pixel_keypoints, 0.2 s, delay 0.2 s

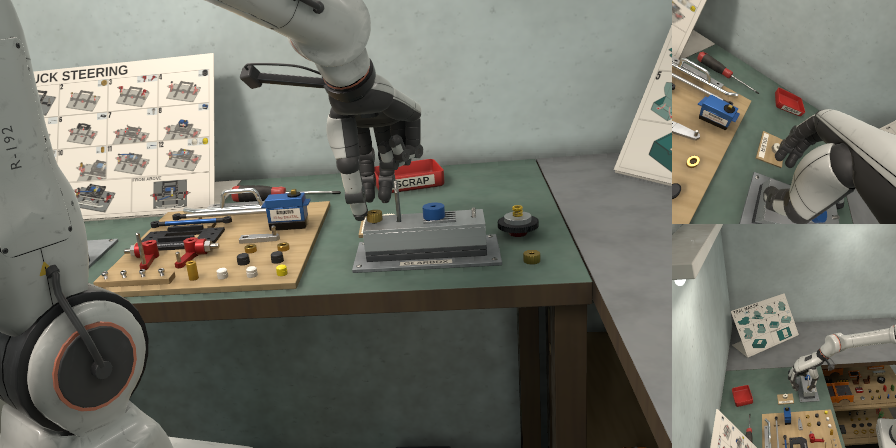R 47 -38 1029, 13 92 36, 33 -38 86, 45, tips 26 34 176, 34 100 178, 9 100 178, -14 57 94, -30 56 85. Base. Camera 400, -11 -93 -34

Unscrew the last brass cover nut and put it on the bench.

R528343480530482478544455483t495497501i500500500r500500500l500500499 B500500500
